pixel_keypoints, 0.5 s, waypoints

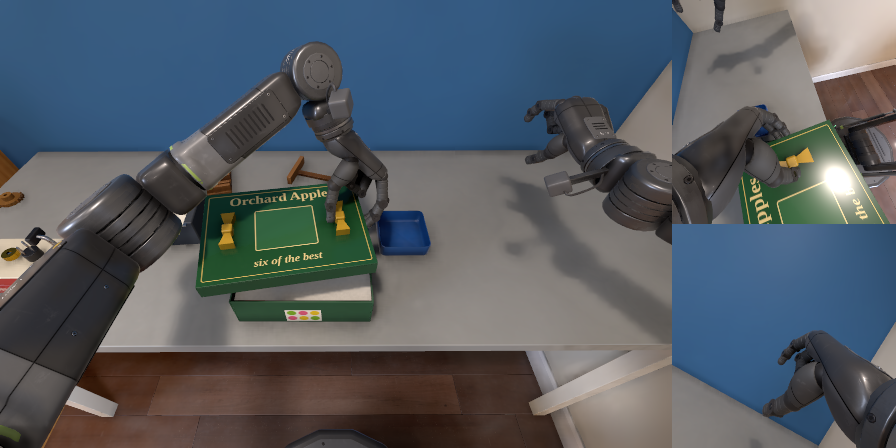R 358 -172 566, -8 -17 98, -6 -98 -18, 46, tips 15 -7 124, 21 68 125, 5 41 64, -10 38 59, -22 37 54. L 27 -12 514, -21 90 38, -94 -7 -34, 49, tips 15 -11 124, 23 -74 125, 6 -76 125, -10 -43 56, -22 -42 51. Base. Head 0 46. Camera 572, 0 -66 -75

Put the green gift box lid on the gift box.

R753342500694387501696327499t500500500i500499500m500500500r500500500l500500500 L555435567517524579545533556t501487499i499506499m501506498r500501500l500500500 B500500500 E500500
